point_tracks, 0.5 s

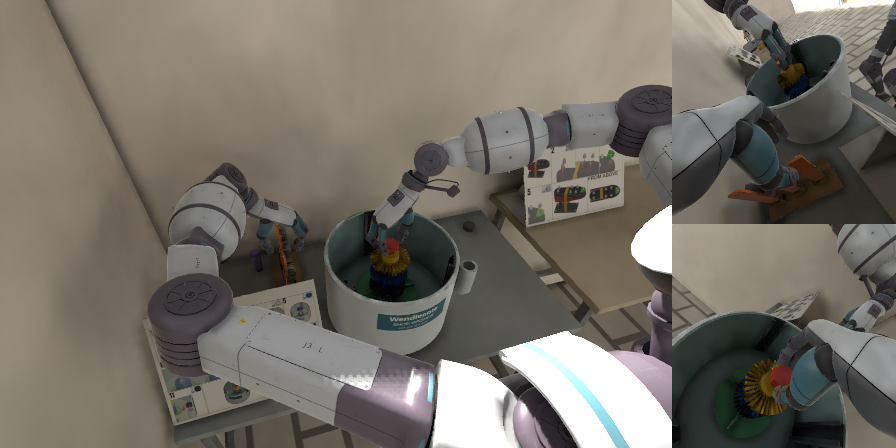R 151 51 1031, 5 73 68, -89 34 -30, 32, tips 20 30 153, 34 84 155, 9 83 154. L -150 61 1071, 3 75 66, -97 19 -17, 58, tips 22 -19 153, 33 -97 155, 9 -97 154. Base. Camera 1021, -3 -74 -67
0: (392.3, 208.4, 0.949)
1: (398.1, 238.2, 1.039)
2: (381.8, 245.0, 1.023)
3: (0.020, 0.030, 0.153)
4: (0.034, 0.084, 0.155)
5: (0.009, 0.083, 0.154)
10: (277.0, 212.1, 0.991)
11: (268.8, 247.1, 1.064)
12: (296.0, 241.8, 1.077)
13: (0.022, -0.019, 0.153)
14: (0.033, -0.097, 0.155)
15: (0.009, -0.097, 0.154)
base: (0.000, 0.000, 0.000)

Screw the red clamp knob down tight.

0: (392.8, 208.9, 0.949)
1: (397.0, 242.3, 1.028)
2: (383.2, 241.9, 1.032)
3: (0.025, 0.050, 0.148)
4: (0.032, 0.073, 0.152)
5: (0.009, 0.076, 0.152)
10: (276.9, 212.4, 0.991)
11: (268.7, 247.4, 1.064)
12: (295.8, 242.1, 1.078)
